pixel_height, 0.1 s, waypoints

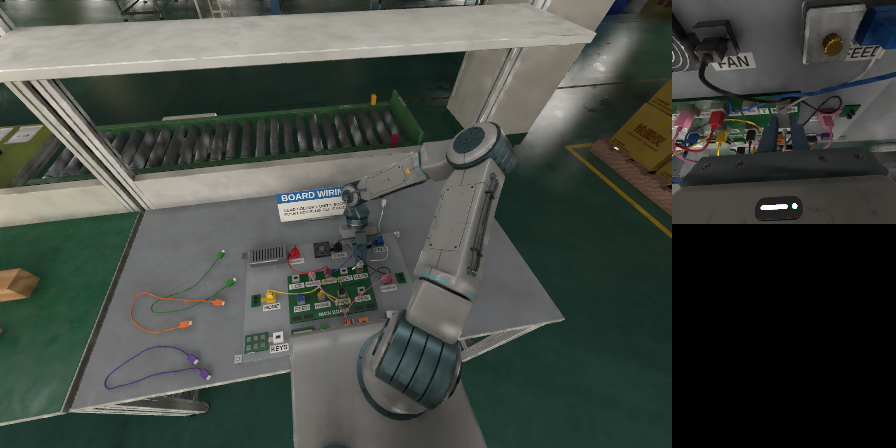R 78 740 421, 8 84 -53, 98 1 18, 16. Base. Camera 802, 0 79 61, 100 0 0

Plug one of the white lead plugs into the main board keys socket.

R359256076500500500484 B500500500
